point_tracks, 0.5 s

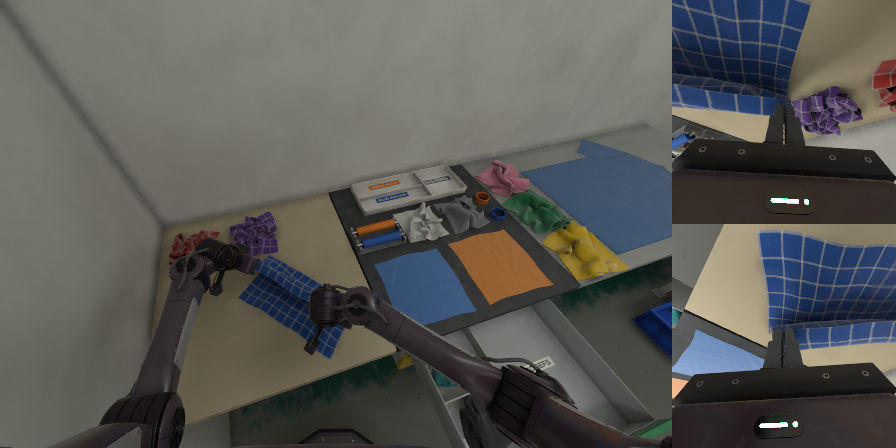R 2 242 760, 11 36 93, -92 -33 23, 2. L -260 121 866, 14 24 96, -92 -33 22, 2. Base. Head 0 49. Camera 1640, 0 -66 -75
0: (330.5, 309.1, 0.648)
1: (339.6, 313.9, 0.757)
2: (332.2, 310.7, 0.762)
10: (231.6, 257.4, 0.750)
11: (247.8, 260.7, 0.868)
12: (253.8, 263.3, 0.863)
base: (0.000, 0.000, 0.000)
head: (0.001, 0.849)

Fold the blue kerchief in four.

0: (323.4, 327.6, 0.658)
1: (332.7, 332.6, 0.764)
2: (325.0, 329.1, 0.770)
10: (226.3, 272.4, 0.761)
11: (241.5, 277.0, 0.876)
12: (247.8, 279.8, 0.871)
